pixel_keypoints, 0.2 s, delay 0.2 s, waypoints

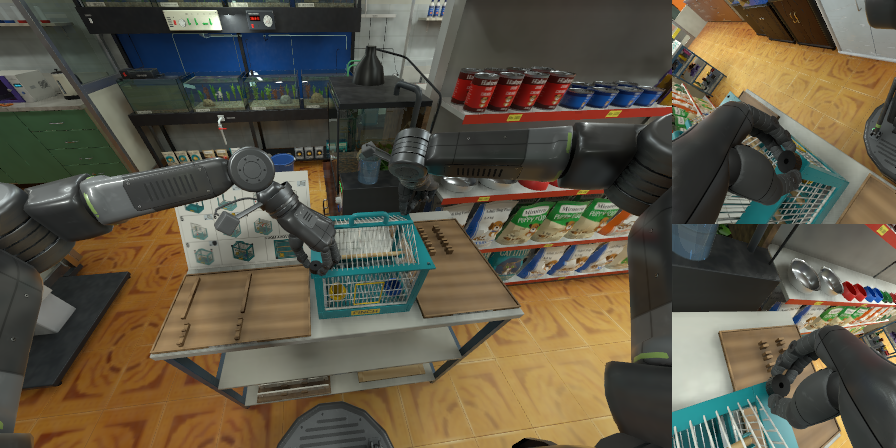R 191 -45 606, 0 73 68, 64 -53 56, 17, tips 14 30 124, 24 62 126, 6 63 125, -10 43 56, -22 42 51. L -44 86 467, 0 73 69, -95 -22 24, 18, tips 16 -30 124, 24 -63 125, 6 -63 125, -10 -43 56, -22 -42 51. Base. Head -5 43. Camera 628, 0 -73 -68

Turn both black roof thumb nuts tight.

R579414503564474519573474484t504512497i498492498m501495498r500500500l501498502 L474496501477553508480566492t500487496i499506498m500505498r500500500l500500500 B500500500 E500499
